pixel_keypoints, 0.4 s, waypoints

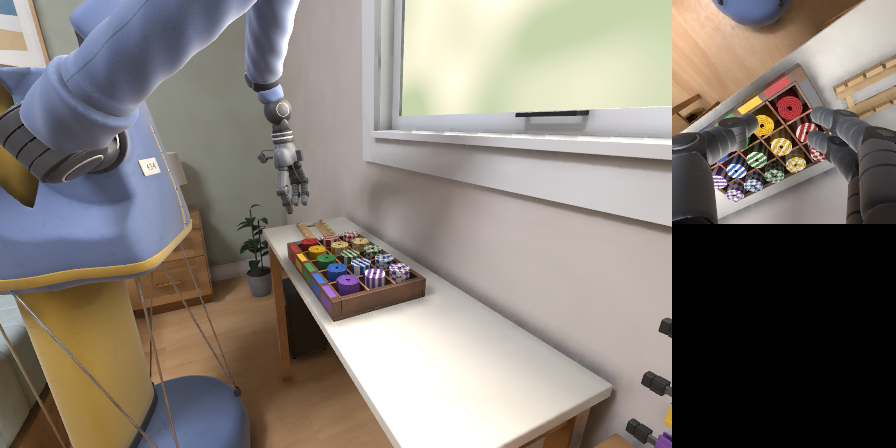R -125 -65 965, 14 94 31, 25 -34 91, 57, tips 0 -41 177, 15 39 178, -15 39 178. Base. Camera 434, -3 -95 -31

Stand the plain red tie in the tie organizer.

R450404499451470494462459503t500500500i500500500m500500500 B500500500
